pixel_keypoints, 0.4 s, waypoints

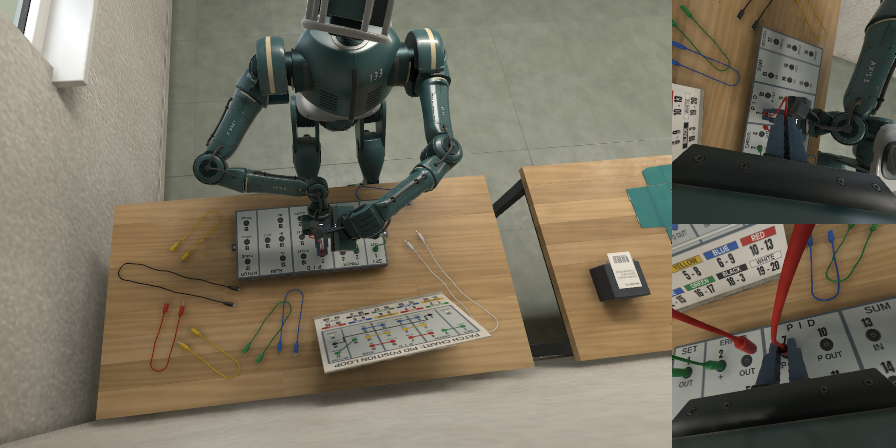R -43 84 1214, 5 89 46, -99 9 -7, 11. L -29 24 1026, -47 14 87, -4 -99 14, 3. Base. Camera 1243, 4 -34 -94

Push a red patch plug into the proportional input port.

R483489501488539501482539501 L510504500488504501488522500 B500500500
